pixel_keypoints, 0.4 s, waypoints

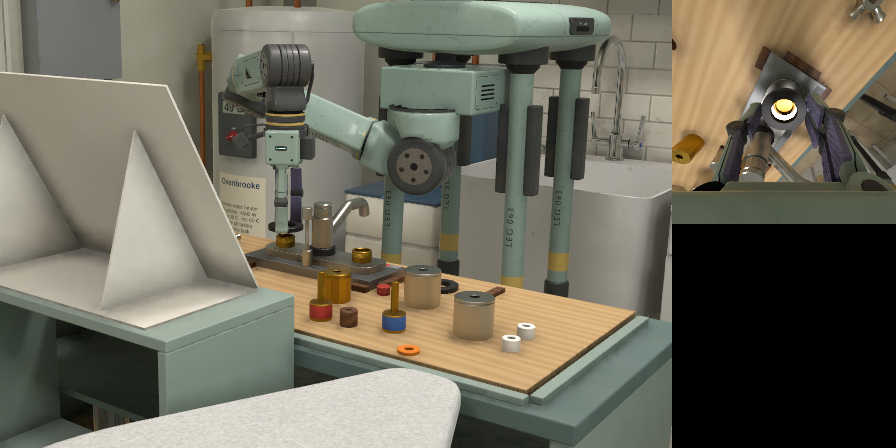R -83 -9 1521, -1 98 22, 11 -22 97, 56. Camera 412, 2 -98 -22

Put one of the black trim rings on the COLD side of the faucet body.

R449382501445497503451485499
